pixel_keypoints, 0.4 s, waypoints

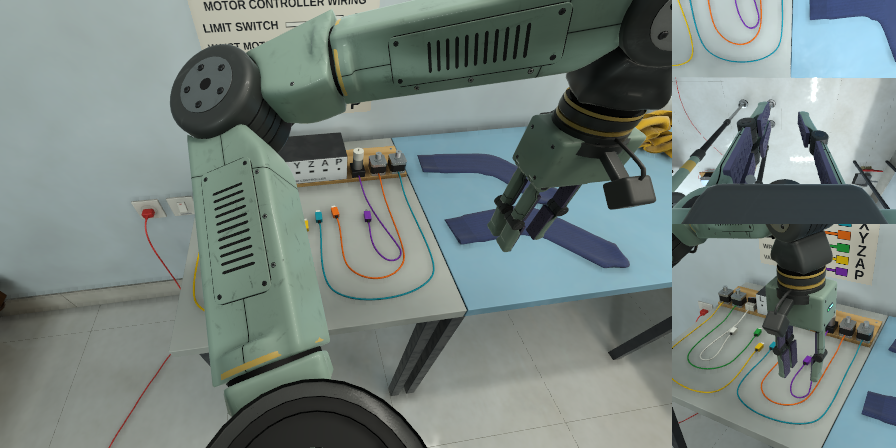R 236 5 414, 0 66 75, 99 -11 9, 36. Camera 585, 0 -66 -75

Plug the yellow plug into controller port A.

R592386762562482714588478709
